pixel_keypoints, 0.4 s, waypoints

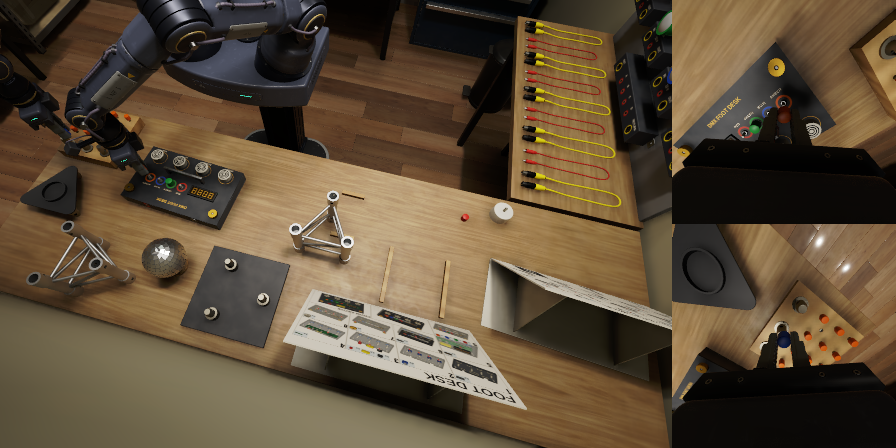R -766 -261 897, -2 40 92, -46 -82 35, 18. L -542 -158 890, -3 39 92, -46 -82 34, 18. Base. Camera 858, 3 -40 -92

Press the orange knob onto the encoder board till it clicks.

R192313500229365504228357497 L286382526309418519312425526
